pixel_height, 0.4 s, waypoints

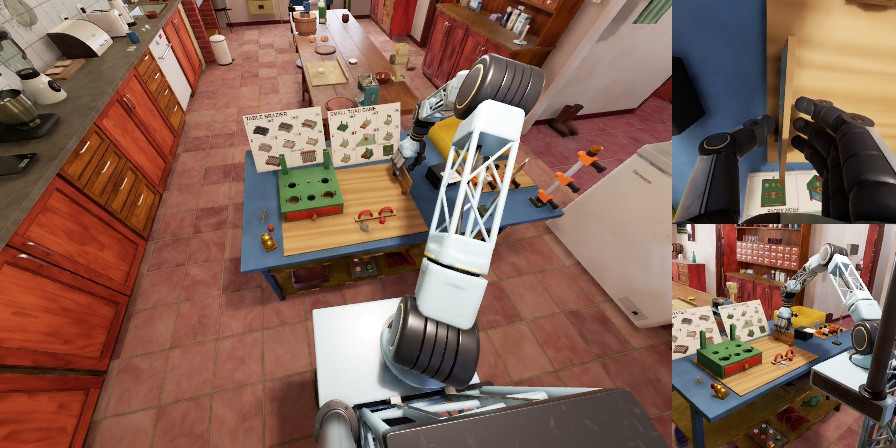R 328 761 850, -7 100 -2, -98 -7 -20, 24, tips 0 -25 176, 30 22 178, 0 23 178, -30 22 179. Base. Camera 860, 0 82 57, 100 0 0

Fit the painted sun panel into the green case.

R403169100500500500486t500508500i500493500m500492500r500492500 B500500500
